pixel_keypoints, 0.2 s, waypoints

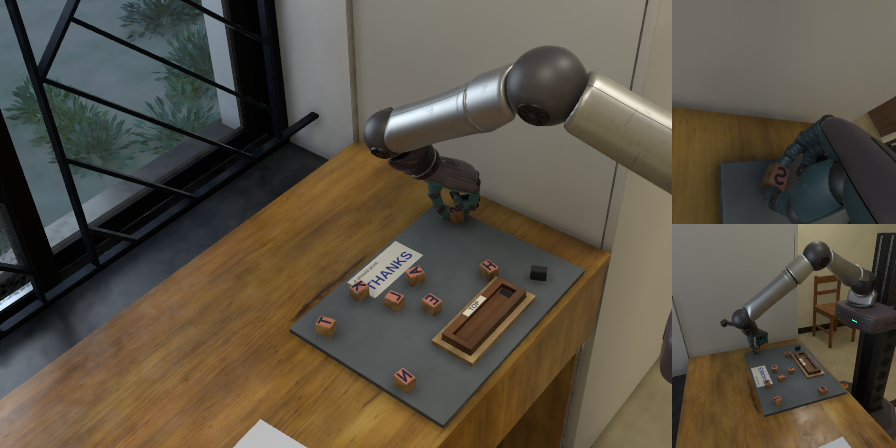R 210 -25 1557, 11 75 66, 97 -24 11, 11, tips 15 28 124, 15 66 125, 6 44 73, -10 40 66, -21 39 59. Camera 1040, -6 -76 -65

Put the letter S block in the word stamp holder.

R616384492612469493623464492t500506498i501494499m500500498r500500498l501500497
